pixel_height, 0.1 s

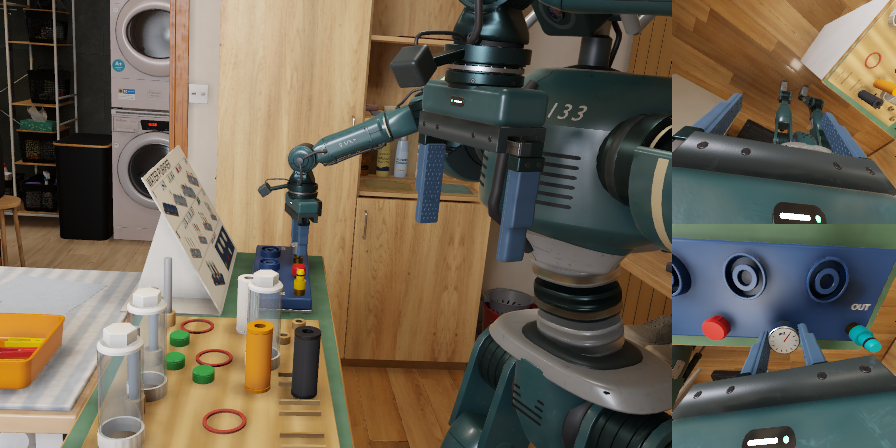R -54 445 1464, 0 100 0, -33 0 94, 39. L 123 140 558, 0 100 0, -43 0 90, 110. Base. Camera 515, 2 25 97, 100 -7 0

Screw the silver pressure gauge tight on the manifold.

R298247070500524500512 L465226374 B500500500
